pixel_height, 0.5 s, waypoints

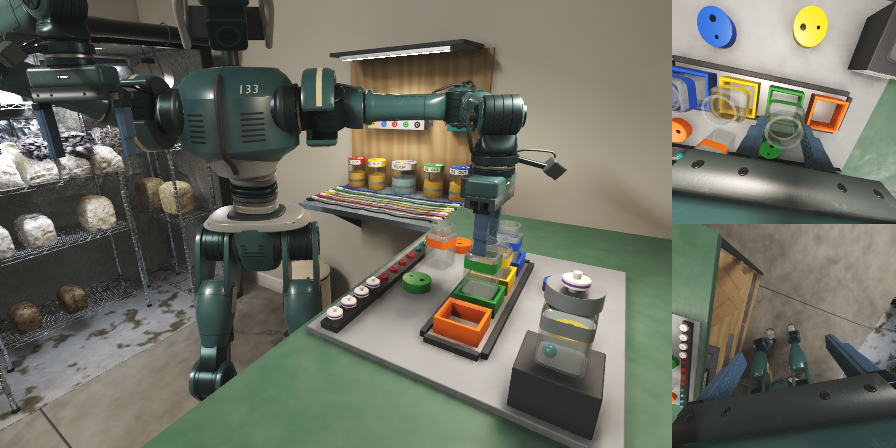R -389 74 595, 0 100 0, -100 0 5, 110. L 246 251 584, 0 100 -1, -61 -1 -79, 46. Base. Camera 390, -1 34 94, 100 3 0

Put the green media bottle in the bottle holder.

L483255114500500500494 B500500500
